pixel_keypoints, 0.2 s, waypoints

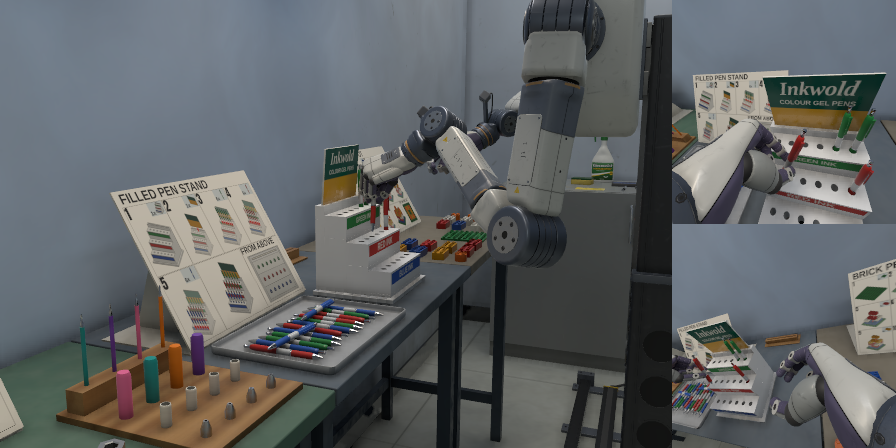R 268 -142 1664, -38 69 -62, -85 0 52, 30, tips 15 24 124, 24 69 126, 7 69 125, -10 40 66, -22 39 60. L 81 -55 1424, -13 76 64, 99 7 11, 1, tips 15 -35 124, 16 -58 125, 7 -43 70, -10 -41 62, -22 -40 56. Base. Camera 1221, -1 -99 -17

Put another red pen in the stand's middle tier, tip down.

R618371500616413499595415501t500499501m500500500r500500500l500500500 L555402522546456534540456534t500497499i500502499m500500500r500500500l500500500 B500500500
